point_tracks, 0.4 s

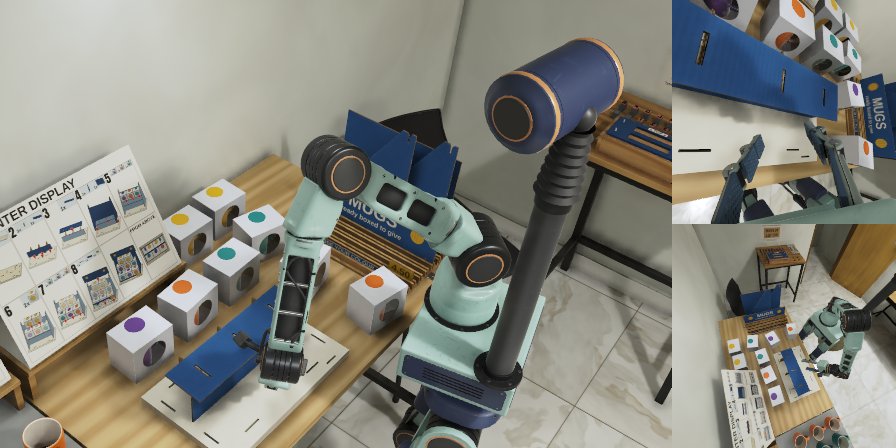R -120 279 1685, -10 15 98, 25 -96 17, 71. Base. Camera 1388, 9 -76 -64
0: (278.1, 359.8, 1.566)
1: (270.7, 380.8, 1.677)
2: (282.1, 337.0, 1.692)
base: (0.000, 0.000, 0.000)

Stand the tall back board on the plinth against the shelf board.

0: (272.2, 330.7, 1.587)
1: (259.6, 382.0, 1.654)
2: (286.4, 333.7, 1.717)
